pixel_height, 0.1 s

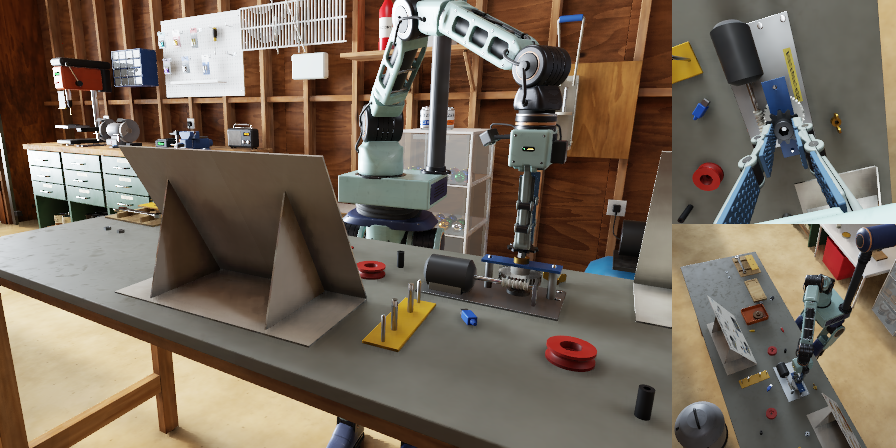R 332 208 781, 0 100 0, 52 0 86, 26. Base. Camera 322, 0 24 97, 100 0 0

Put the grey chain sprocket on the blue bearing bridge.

R523238104500500500475 B500500500
